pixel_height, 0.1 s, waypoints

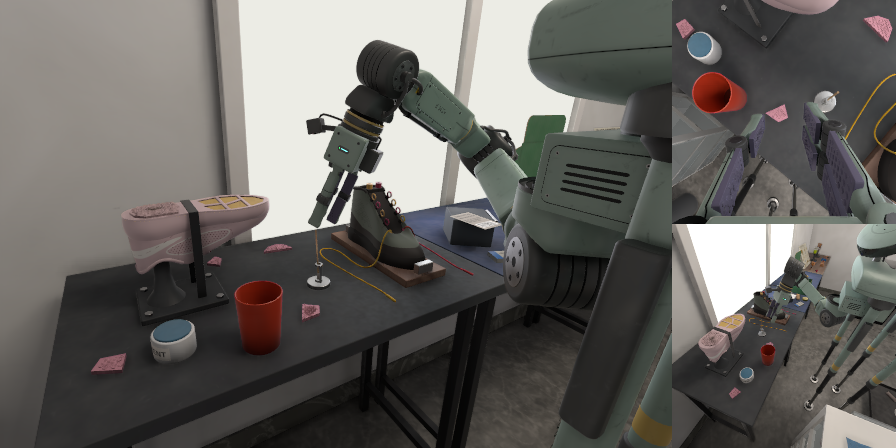R -16 193 585, -37 93 7, 35 7 93, 41. Base. Camera 383, 1 34 94, 100 -3 0

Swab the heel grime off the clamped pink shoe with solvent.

R324213178504518499495 B500500500
